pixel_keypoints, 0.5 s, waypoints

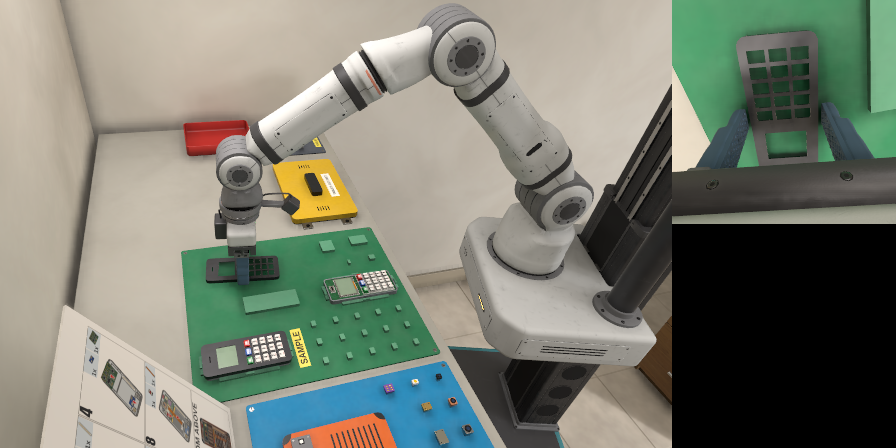R -176 76 888, -10 78 62, 17 63 -76, 64. Camera 645, 9 -78 -62

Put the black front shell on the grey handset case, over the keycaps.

R406475489407530487408573494
